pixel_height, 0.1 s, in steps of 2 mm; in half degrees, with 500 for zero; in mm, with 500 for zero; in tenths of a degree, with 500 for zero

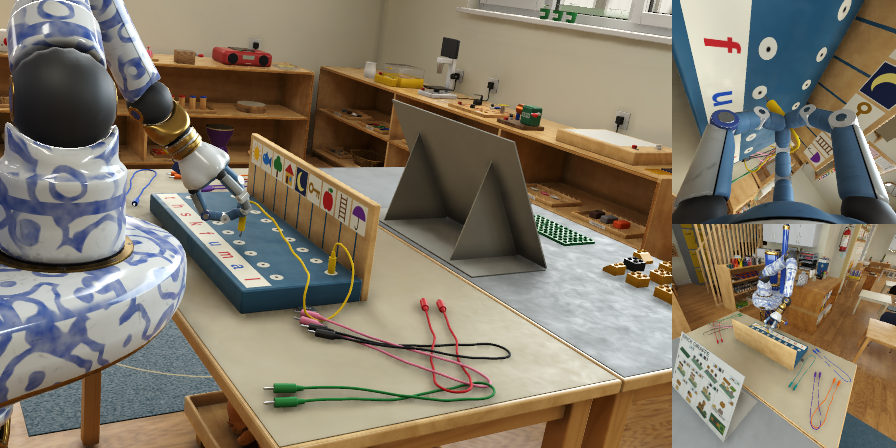R -117 411 1296, 65 74 16, 73 -67 15, 1, tips 0 -7 131, 8 4 134, -10 4 133. Base. Camera 1244, 4 30 95, 99 -12 0

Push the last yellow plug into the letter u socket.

R241214416500499499499t500503499i492496494m508497494 B500500500
